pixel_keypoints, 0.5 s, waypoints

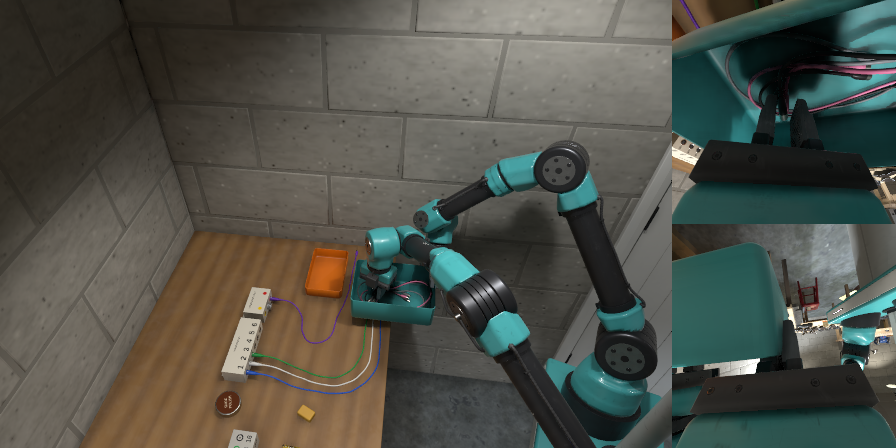R 292 175 1386, -8 99 6, 99 9 -12, 3. L 122 199 1400, -1 77 63, 84 35 -41, 21. Camera 2021, -2 -73 -68

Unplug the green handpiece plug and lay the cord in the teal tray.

R601527500595586499598586500 L535532463538583465526573465
